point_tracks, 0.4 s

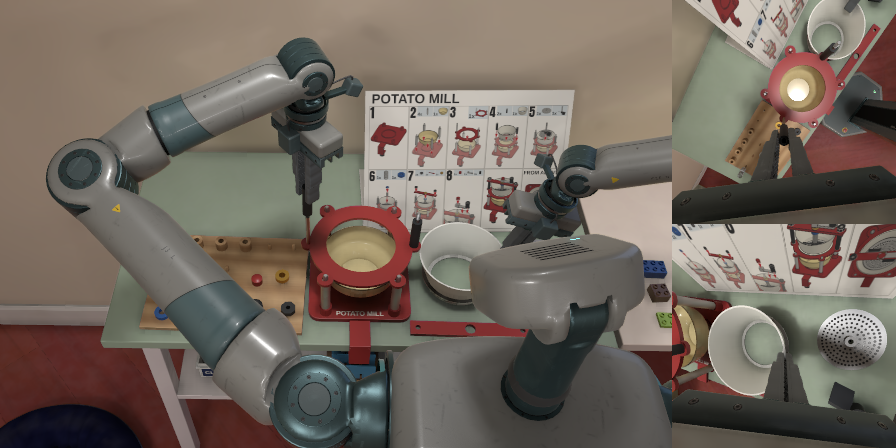R 326 68 1340, -33 61 72, 94 23 24, 2. L -49 -57 1190, -2 65 76, 63 60 -49, 16. Base. Camera 1131, 1 -65 -76
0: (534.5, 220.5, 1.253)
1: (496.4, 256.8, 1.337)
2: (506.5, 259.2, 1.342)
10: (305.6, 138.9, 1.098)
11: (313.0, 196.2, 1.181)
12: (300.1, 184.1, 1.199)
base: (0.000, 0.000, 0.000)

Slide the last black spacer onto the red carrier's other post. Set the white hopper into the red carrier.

0: (534.8, 220.5, 1.253)
1: (497.0, 256.9, 1.337)
2: (506.1, 259.0, 1.342)
10: (309.4, 143.2, 1.106)
11: (312.8, 198.6, 1.190)
12: (303.1, 189.3, 1.204)
base: (0.000, 0.000, 0.001)
